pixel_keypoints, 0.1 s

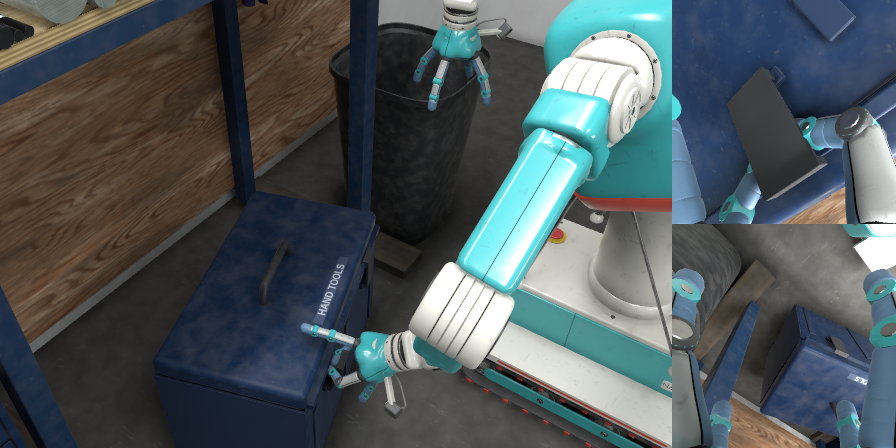R 216 -256 1271, 0 75 66, -58 54 -61, 126, tips 0 -73 123, 72 0 123, 0 72 123, -72 0 123. L -7 241 1159, -79 26 55, -29 63 -72, 1, tips 0 11 117, 92 0 112, 0 -3 114, -92 0 112. Camera 1188, 0 -75 -66

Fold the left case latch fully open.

R621206500631272500595321500 L554692500494713502498702499t500485491i495500504m500518487r505500504
